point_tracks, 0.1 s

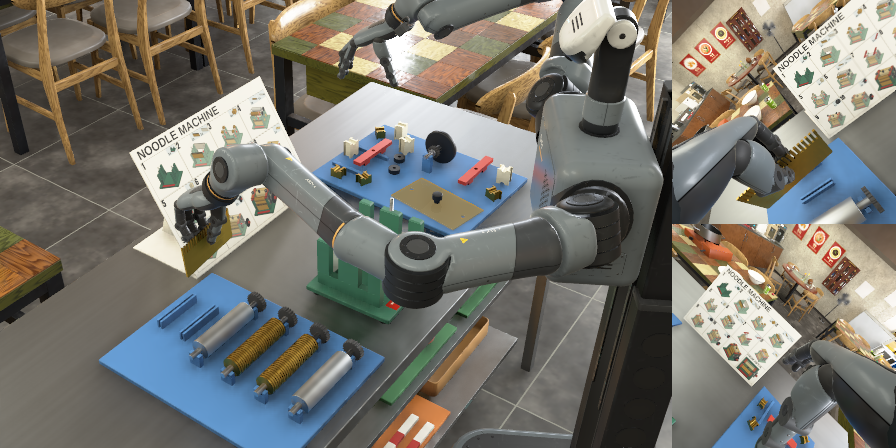R 70 -319 1847, 0 81 59, -90 -25 35, 96, tips 17 -13 122, 29 106 123, 6 107 125, -18 107 121. L -237 20 1577, 0 81 59, 82 33 -46, 0, tips 17 -38 123, 24 -53 124, 6 -52 125, -13 -51 121. Base. Camera 1172, 0 -81 -59
0: (368.3, 22.3, 1.777)
1: (392.2, 80.1, 1.827)
2: (342.8, 69.9, 1.867)
3: (0.017, -0.013, 0.122)
4: (0.029, 0.106, 0.123)
5: (0.006, 0.107, 0.125)
6: (-0.018, 0.107, 0.121)
10: (200.1, 179.3, 1.506)
11: (210.1, 235.9, 1.572)
12: (201.9, 232.2, 1.581)
13: (0.017, -0.038, 0.123)
14: (0.024, -0.053, 0.124)
15: (0.006, -0.052, 0.125)
16: (-0.013, -0.051, 0.121)
base: (0.000, 0.000, 0.000)

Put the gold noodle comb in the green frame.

0: (368.6, 22.3, 1.776)
1: (392.4, 80.1, 1.827)
2: (343.1, 69.9, 1.867)
10: (228.3, 169.4, 1.512)
11: (237.1, 226.2, 1.578)
12: (228.7, 222.7, 1.587)
13: (0.020, -0.056, 0.115)
14: (0.023, -0.043, 0.120)
15: (0.006, -0.045, 0.122)
16: (-0.013, -0.049, 0.119)
